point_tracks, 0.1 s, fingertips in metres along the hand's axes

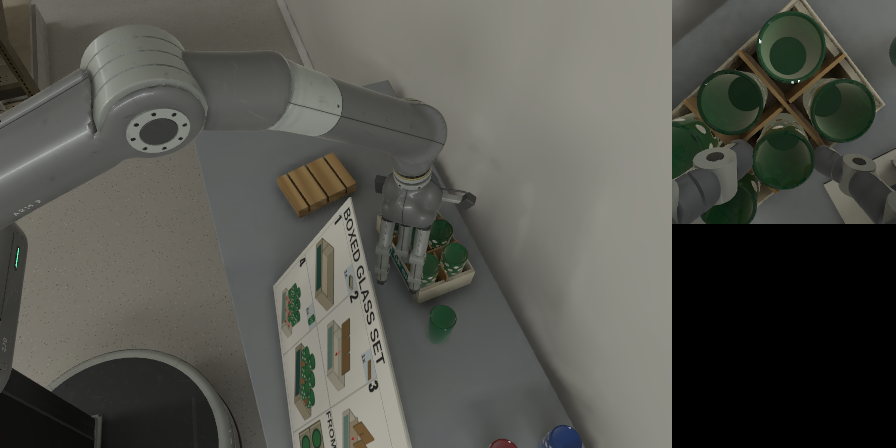R 145 25 1020, 13 58 81, -37 78 -50, 42, tips 0 -34 175, 30 95 176, 0 31 178, -30 95 176. Camera 964, -2 -54 -84
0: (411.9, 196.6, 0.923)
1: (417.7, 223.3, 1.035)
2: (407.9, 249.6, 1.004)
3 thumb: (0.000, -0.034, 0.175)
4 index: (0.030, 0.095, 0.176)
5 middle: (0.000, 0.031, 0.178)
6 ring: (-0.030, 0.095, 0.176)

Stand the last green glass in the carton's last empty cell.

0: (411.4, 197.0, 0.922)
1: (417.5, 223.0, 1.035)
2: (407.5, 249.9, 1.004)
3 thumb: (0.000, -0.036, 0.175)
5 middle: (0.000, 0.032, 0.178)
